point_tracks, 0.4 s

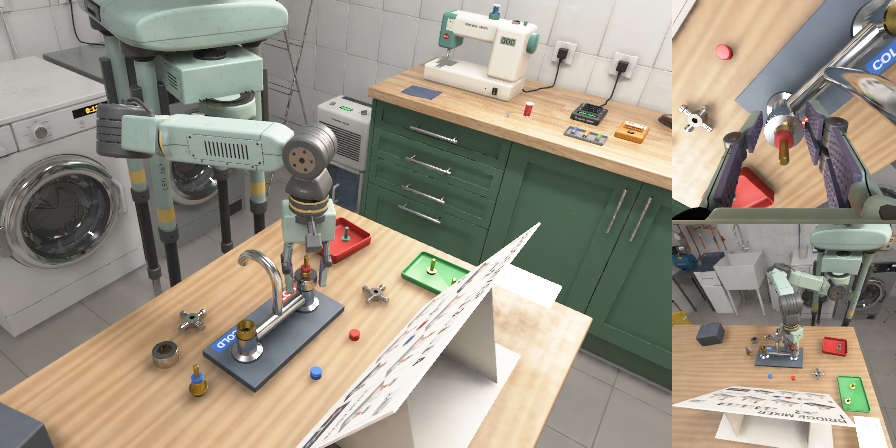R -53 94 913, -6 83 55, -99 4 -16, 46. Base. Camera 681, 6 -82 -56
0: (307.0, 219.6, 0.847)
1: (323.8, 275.3, 0.918)
2: (286.3, 277.3, 0.908)
base: (0.000, 0.000, 0.000)

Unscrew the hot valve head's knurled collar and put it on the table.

0: (304.1, 218.6, 0.848)
1: (315.1, 284.6, 0.895)
2: (289.8, 266.4, 0.933)
